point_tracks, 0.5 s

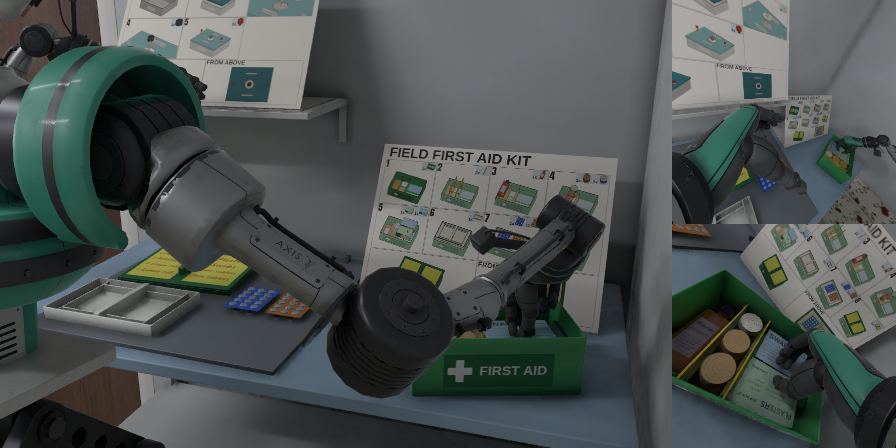R 270 157 990, -1 96 30, 0 -30 96, 16, tips 15 31 124, 23 62 125, 6 62 125, -10 40 66, -22 39 59. L -261 -209 1098, 72 64 -25, -55 32 -77, 96, tips 15 12 123, 21 -106 124, 4 -106 125, -13 -107 122, -28 -104 102. Base. Camera 507, -1 -96 -29
0: (528.1, 253.1, 0.955)
1: (524.0, 336.6, 0.973)
2: (517.5, 325.5, 1.008)
3: (0.015, 0.031, 0.124)
4: (0.023, 0.062, 0.125)
5: (0.006, 0.062, 0.125)
6: (-0.010, 0.040, 0.066)
7: (-0.022, 0.039, 0.059)
10: (124.7, 50.2, 1.128)
11: (145.0, 99.8, 1.053)
12: (198.2, 87.5, 1.142)
13: (0.015, 0.012, 0.123)
14: (0.021, -0.106, 0.124)
15: (0.004, -0.106, 0.125)
16: (-0.013, -0.107, 0.122)
17: (-0.028, -0.104, 0.102)
base: (0.000, 0.000, 0.000)

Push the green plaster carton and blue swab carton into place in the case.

0: (526.3, 253.2, 0.961)
1: (522.2, 336.2, 0.979)
2: (515.8, 325.0, 1.014)
3: (0.015, 0.032, 0.124)
5: (0.007, 0.065, 0.126)
6: (-0.010, 0.041, 0.066)
7: (-0.021, 0.040, 0.059)
10: (125.1, 50.3, 1.129)
11: (145.3, 99.9, 1.053)
12: (198.5, 87.6, 1.143)
